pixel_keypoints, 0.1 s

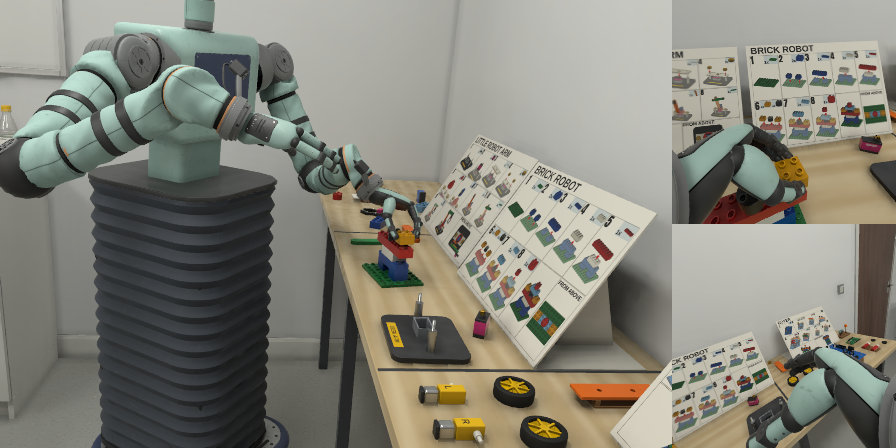R -36 -102 898, 57 39 72, 69 24 -68, 81, tips 13 -10 103, 18 89 104, 3 89 106. L 144 21 1231, 15 91 -40, -95 2 -31, 27, tips 12 -18 104, 18 -57 106, 4 -59 105. Base. Camera 464, 7 -96 -28

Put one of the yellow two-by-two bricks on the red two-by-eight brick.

R424337500t500500500i500500500m500500500 L557442503561517503575517500t501489498i499508498m500503499 B500500500
